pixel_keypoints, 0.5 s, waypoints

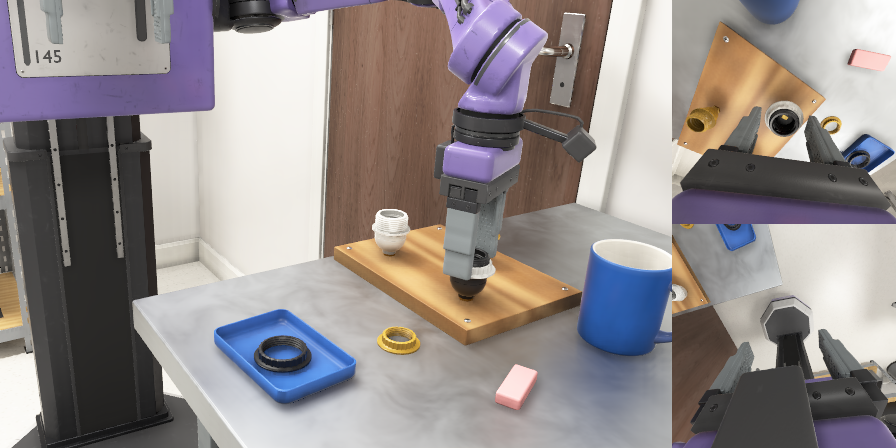R -228 -196 663, -4 93 35, -87 13 -47, 94. L 143 32 693, -4 94 35, -54 27 -80, 62. Camera 338, 4 -93 -35

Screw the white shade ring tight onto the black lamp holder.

R266087500 L652317479619509468654472490
